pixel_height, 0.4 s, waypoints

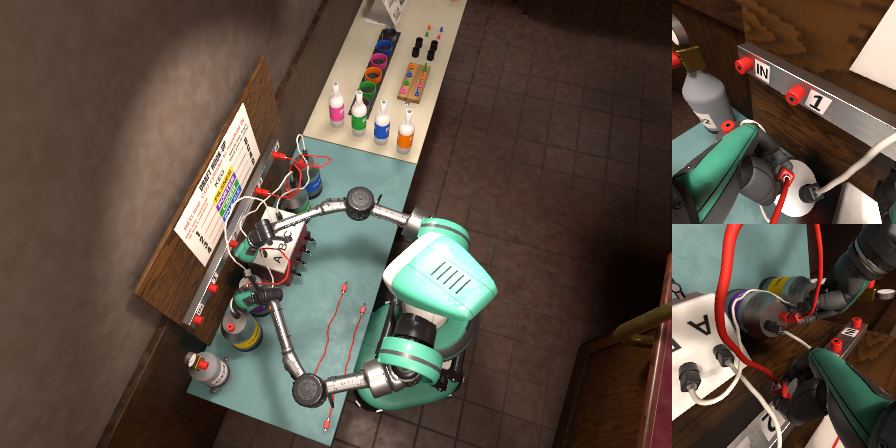R -402 1522 671, -51 64 57, -29 50 -82, 5, tips 15 34 124, 15 62 125, 7 45 62, -10 43 56, -22 42 51. L -401 1589 534, -19 74 65, 82 -25 52, 0, tips -4 -31 121, 18 -48 124, 7 -45 62, -10 -43 56, -22 -42 51. Base. Camera 1857, -4 89 45, 100 4 0

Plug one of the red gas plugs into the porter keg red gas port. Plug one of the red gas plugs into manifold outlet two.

R242246335500500500495t505534483i507467484m500500500r500499500l501499501 L244287264500500500499t522461485i506532481m500500501r500500500l500500500 B500500500
